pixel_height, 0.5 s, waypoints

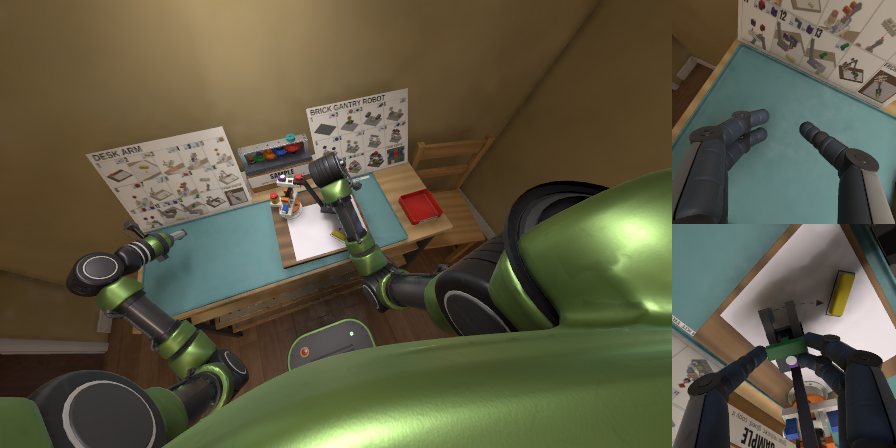R 0 653 473, 0 100 1, -32 1 -95, 35, tips 0 -27 145, 12 29 147, -12 22 146. L -509 630 295, -30 81 50, 78 -9 62, 34, tips 0 26 145, 12 -24 146, -12 -26 146. Base. Camera 771, 0 87 50, 100 0 0

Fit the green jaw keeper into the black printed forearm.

R335201104501501501484t500506499i500491498m500499500 L170241141t500501500i500500500m500499500 B500500500
